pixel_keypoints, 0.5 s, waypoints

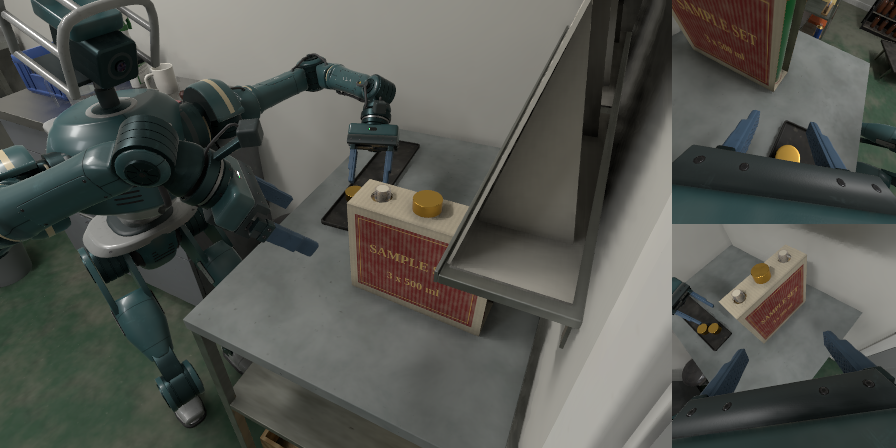R -58 -4 599, 71 36 61, 36 56 -74, 105. L 73 -102 975, -13 98 -16, -97 -9 22, 66. Base. Camera 656, -6 -78 -63

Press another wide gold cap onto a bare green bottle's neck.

R382441501445459501471535501 L528367562506437559540439562 B500500500
